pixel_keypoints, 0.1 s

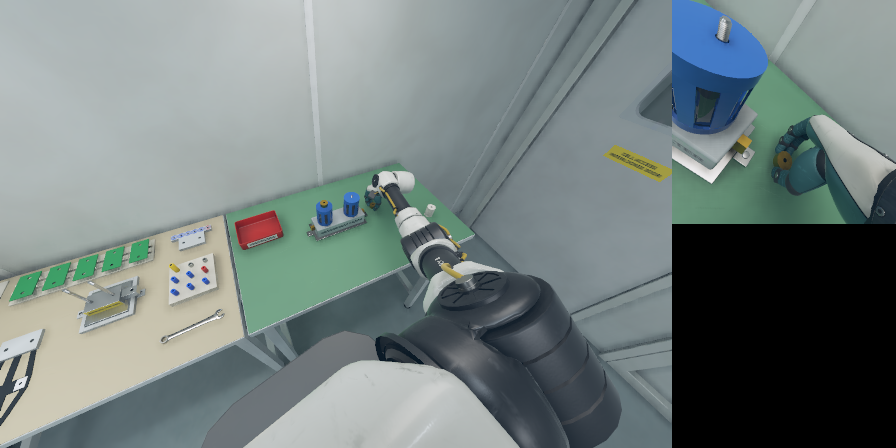R 156 -79 957, 0 64 77, -48 -67 56, 19, tips 15 30 124, 24 62 124, 6 65 126, -10 43 56, -22 41 51. Base. Head -34 50. Camera 701, 0 -64 -77

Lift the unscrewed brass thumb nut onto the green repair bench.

R539438501539477497532466505t500497500i500504500m500504500r500500500l500500500 B500500500
